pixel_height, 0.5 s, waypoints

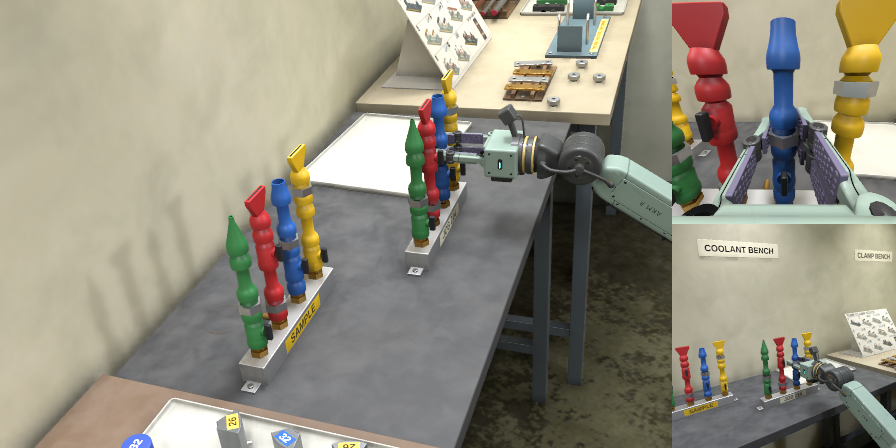R 105 592 1233, -93 -1 36, 36 2 93, 28. Base. Camera 717, -6 50 86, 99 12 0

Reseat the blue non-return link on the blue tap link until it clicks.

R434145131500500499472 B500500500
